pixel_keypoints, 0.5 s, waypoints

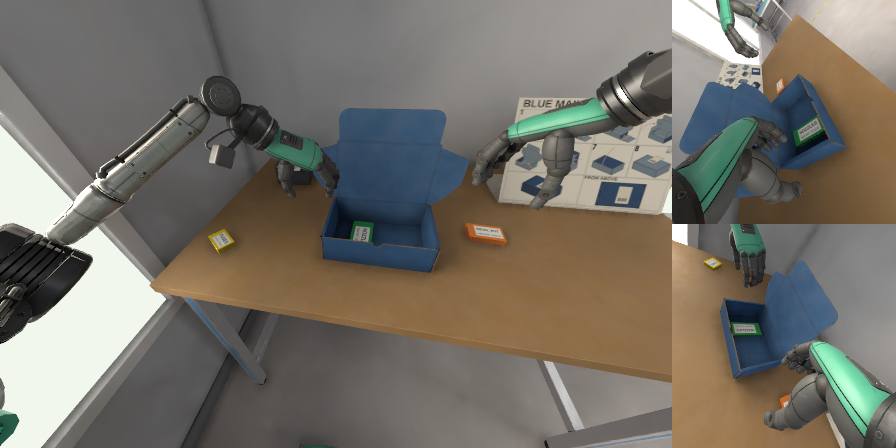R 273 -57 358, 2 77 64, -55 -53 65, 73, tips 15 2 124, 21 90 125, 4 90 126, -12 91 122, -27 91 109. L -56 -69 478, 5 56 83, -100 4 4, 64, tips 15 -9 125, 21 -88 126, 4 -88 125, -12 -87 122, -27 -89 109. Base. Camera 421, -3 -76 -65

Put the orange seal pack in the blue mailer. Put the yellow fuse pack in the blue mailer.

R707341787687453743662420723t500500500i500499500m500499500r500499500l500502500 L369366574374456495409439558t500501500i500502500m500501500r500500500l500500500 B500500500
